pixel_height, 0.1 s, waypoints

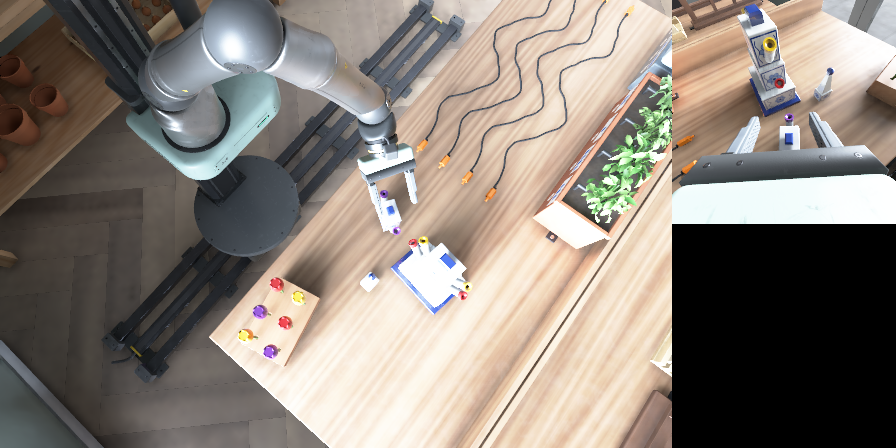R 124 902 302, 27 63 -73, -94 1 -34, 71. Base. Camera 1038, -1 96 27, 100 1 0

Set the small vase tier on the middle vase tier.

R389195111502508502500 B500501500
